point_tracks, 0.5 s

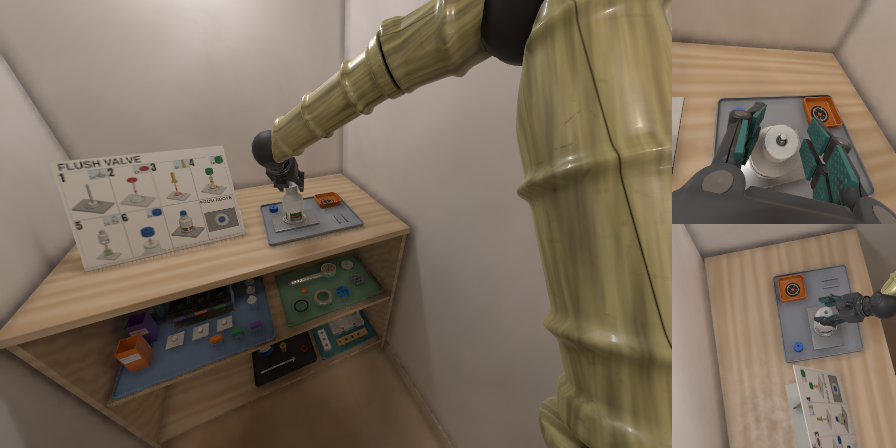R -152 -138 758, 1 16 99, 100 1 -1, 56. Base. Camera 450, 0 -84 -54
0: (281.5, 167.9, 0.640)
1: (279.0, 182.2, 0.759)
2: (301.4, 182.4, 0.758)
base: (0.000, 0.000, 0.000)

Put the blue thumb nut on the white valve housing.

0: (271.7, 135.4, 0.606)
1: (269.9, 163.5, 0.717)
2: (293.6, 163.6, 0.716)
